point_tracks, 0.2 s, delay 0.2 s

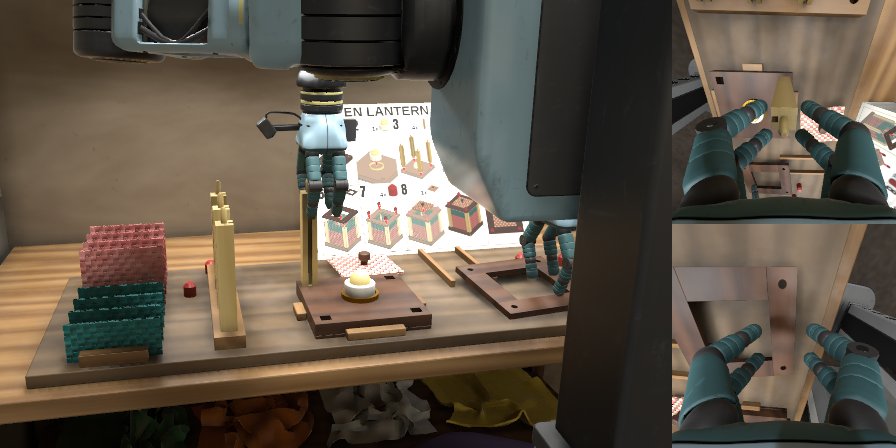R 316 75 969, -1 95 30, 33 29 -90, 46, tips 19 -31 131, 19 31 131, -19 31 131, -19 -31 131. L -22 -29 984, -1 96 28, -23 -28 93, 34, tips 18 25 131, 19 -25 131, -19 -21 130, -19 21 131. Base. Camera 414, 0 -96 -28
0: (565.0, 194.2, 0.932)
1: (541.8, 267.0, 0.998)
2: (570.2, 283.5, 0.939)
3: (0.019, -0.031, 0.131)
4: (0.019, 0.031, 0.131)
5: (-0.019, 0.031, 0.131)
6: (-0.019, -0.031, 0.131)
10: (320.5, 120.3, 0.950)
11: (316.2, 198.4, 1.009)
12: (323.8, 207.6, 0.959)
13: (0.018, 0.025, 0.131)
14: (0.019, -0.025, 0.131)
15: (-0.019, -0.021, 0.130)
16: (-0.019, 0.021, 0.131)
base: (0.000, 0.000, 0.000)

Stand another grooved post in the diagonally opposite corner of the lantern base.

0: (565.1, 194.2, 0.932)
1: (541.9, 267.0, 0.998)
2: (570.3, 283.5, 0.939)
10: (320.4, 115.4, 0.948)
11: (316.2, 194.0, 1.007)
12: (323.6, 202.9, 0.957)
14: (0.019, -0.024, 0.131)
15: (-0.019, -0.024, 0.131)
16: (-0.019, 0.024, 0.131)
